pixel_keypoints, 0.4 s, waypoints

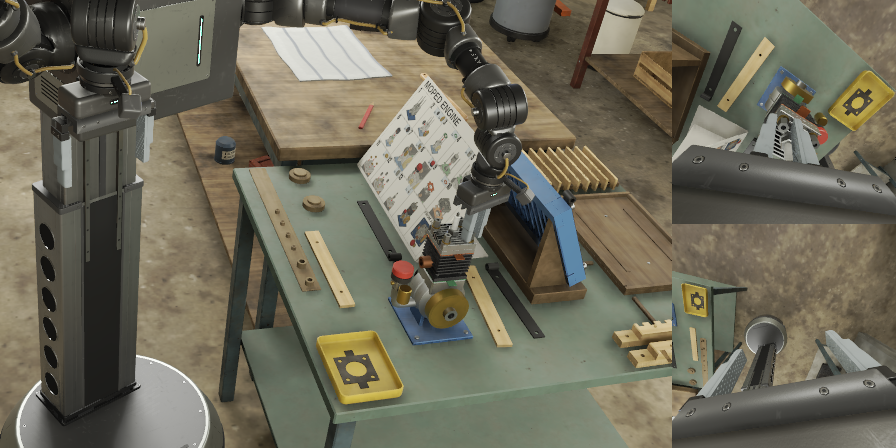R -310 -81 1258, -15 81 57, -71 32 -63, 110. L 271 17 1872, -15 81 57, -77 27 -58, 21. Base. Camera 2086, 15 -81 -57

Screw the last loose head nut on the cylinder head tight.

R270290500 L648438501633516503634508499 B500500500
